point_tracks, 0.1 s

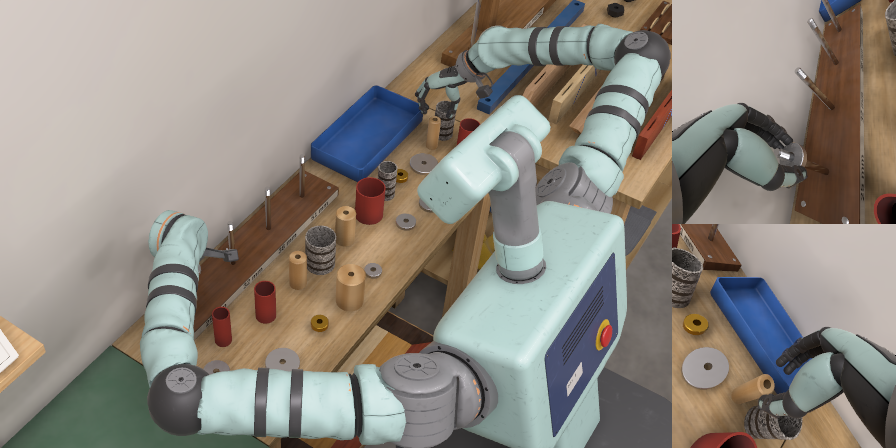R 207 -231 1955, -2 69 72, -94 -26 21, 38, tips 13 14 105, 18 65 106, 4 64 105. L -245 73 1632, -2 69 72, 18 71 -68, 27, tips 13 -20 105, 17 -60 105, 3 -59 105. Base. Camera 1350, 3 -69 -72
0: (442.5, 62.2, 1.868)
1: (449.9, 113.2, 1.949)
2: (422.7, 106.6, 1.961)
3: (0.013, 0.014, 0.105)
4: (0.018, 0.065, 0.106)
5: (0.004, 0.064, 0.105)
10: (184.5, 217.0, 1.545)
11: (192.1, 276.4, 1.616)
12: (189.8, 255.9, 1.648)
13: (0.013, -0.020, 0.105)
14: (0.017, -0.060, 0.105)
15: (0.003, -0.059, 0.105)
base: (0.000, 0.000, 0.000)

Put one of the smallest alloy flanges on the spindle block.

0: (442.4, 62.2, 1.868)
1: (449.9, 113.2, 1.948)
2: (422.7, 106.7, 1.961)
5: (0.004, 0.065, 0.105)
10: (174.8, 225.3, 1.555)
11: (191.8, 279.2, 1.632)
12: (190.3, 265.2, 1.654)
13: (0.014, -0.029, 0.103)
14: (0.018, -0.055, 0.104)
15: (0.003, -0.056, 0.104)
